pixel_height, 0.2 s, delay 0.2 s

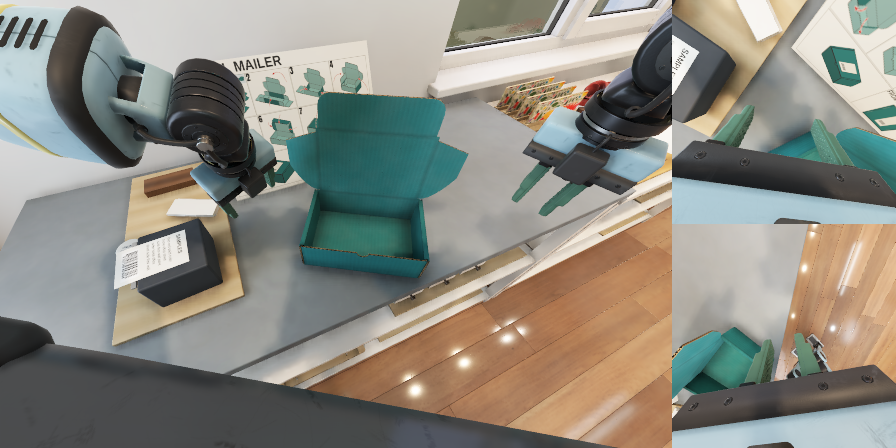R 306 268 260, 1 100 8, 74 5 -67, 30. L -159 321 322, -12 94 33, 67 -17 73, 80. Base. Head 9 52. Camera 452, 0 78 62, 100 0 0

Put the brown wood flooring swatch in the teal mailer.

R533199184 L204182136488440484500 B500500500
